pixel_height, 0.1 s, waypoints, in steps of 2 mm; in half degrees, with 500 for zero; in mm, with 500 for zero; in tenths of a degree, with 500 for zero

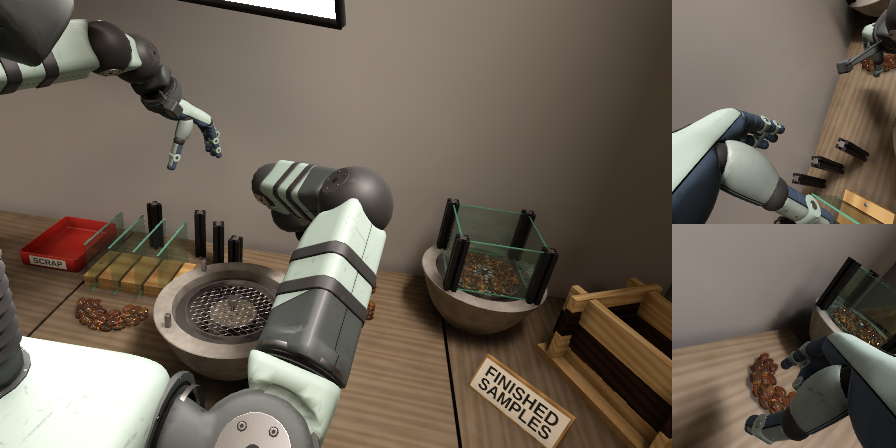R 45 522 834, -5 93 37, 93 -9 35, 39, tips 13 4 104, 13 75 105, 5 36 63, -8 34 56. L -216 329 809, -1 100 1, -59 0 -81, 81, tips 13 10 103, 18 -89 104, 3 -89 105, -11 -90 102. Base. Camera 1490, 5 47 88, 99 -11 0

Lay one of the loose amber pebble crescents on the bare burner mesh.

R350261474512539510501t500499500i500501500m500500500r500500500 L194157581 B500500500
